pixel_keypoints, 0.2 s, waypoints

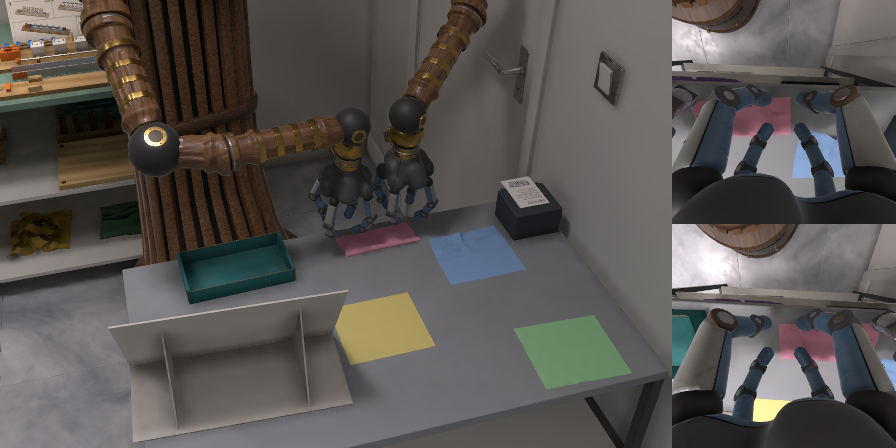R 13 -5 1993, -7 72 69, 89 36 -28, 55, tips 0 -38 179, 37 0 179, 0 37 179, -37 0 179. L 162 -37 2030, 2 70 71, 45 -64 62, 55, tips 0 38 179, 38 0 179, 0 -37 179, -37 0 179. Base. Camera 1296, -1 -78 -62

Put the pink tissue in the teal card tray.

R509449506490497506520515505i500500500m500500500r500500500 L568430507571472505560498507t500500499i500500500m500500500r500500500 B500500500
